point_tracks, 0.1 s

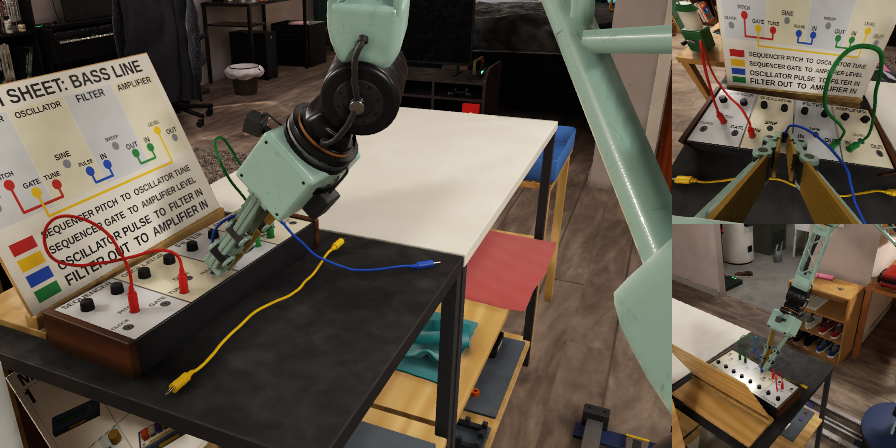R -154 45 909, -55 58 60, 50 -35 79, 10. Camera 1298, -2 -92 -40
0: (266.0, 203.6, 0.837)
1: (217.1, 259.4, 0.897)
2: (230.9, 250.8, 0.921)

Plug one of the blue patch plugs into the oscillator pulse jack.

0: (265.1, 203.7, 0.837)
1: (213.8, 262.3, 0.892)
2: (234.3, 249.5, 0.927)
